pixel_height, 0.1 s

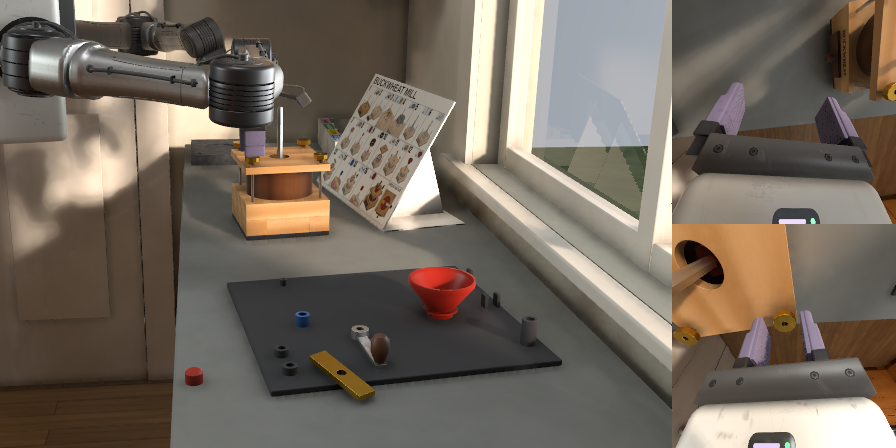R -155 378 1699, 0 100 -1, 27 -1 -96, 39. L -216 356 2005, 45 89 -4, -9 0 -100, 89. Base. Camera 563, 1 30 95, 100 -2 0

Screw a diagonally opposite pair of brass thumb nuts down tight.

R252141196500496500505 L252109210500497513460 B500500500
